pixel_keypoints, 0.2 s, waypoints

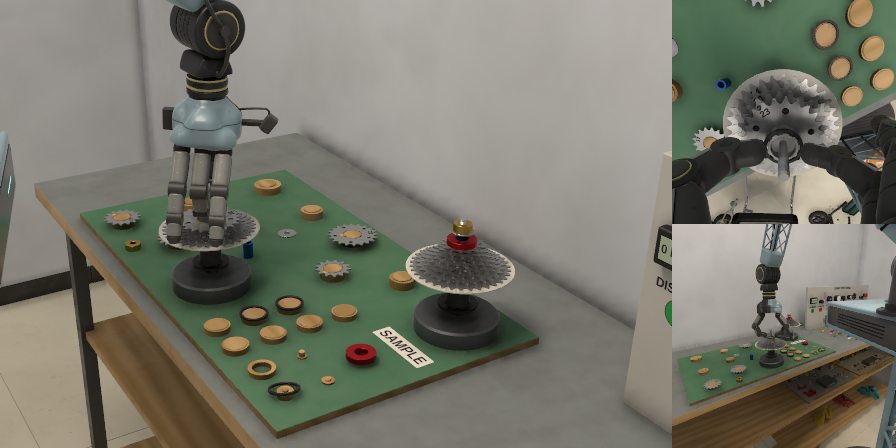R -195 -27 1458, -5 91 41, -5 40 -91, 34, tips 0 -30 158, 30 100 173, 0 27 160, -30 100 174. Camera 740, 1 -91 -42

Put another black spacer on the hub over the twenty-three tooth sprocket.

R368361500374466496369481505t500503498i500500500m500496498r500500500
